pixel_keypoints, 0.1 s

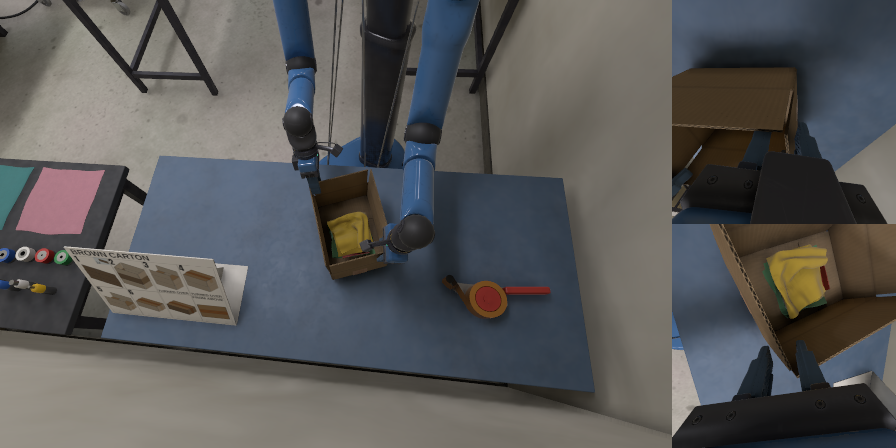R -61 -118 998, 16 64 76, 0 77 -64, 33. L 131 77 918, -19 27 94, -1 96 -28, 34. Base. Camera 1067, -6 -34 -94

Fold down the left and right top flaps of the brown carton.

R471394500480434497479449503 L561526501
